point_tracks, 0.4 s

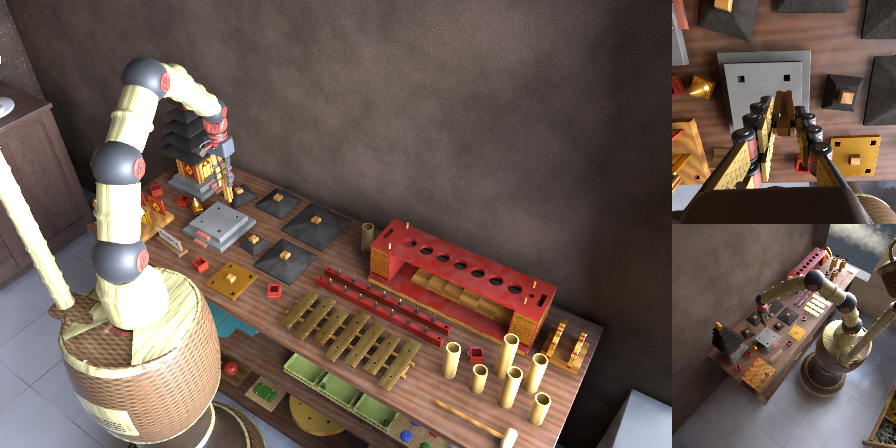R -383 -151 1970, 1 74 67, 83 36 -42, 21. Base. Camera 1422, -2 -74 -67
0: (219.4, 150.7, 1.890)
1: (220.2, 177.4, 1.979)
2: (229.1, 181.3, 1.962)
base: (0.000, 0.000, 0.000)

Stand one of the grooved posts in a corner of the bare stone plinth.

0: (225.4, 165.7, 1.934)
1: (226.8, 191.5, 2.022)
2: (233.7, 194.6, 2.008)
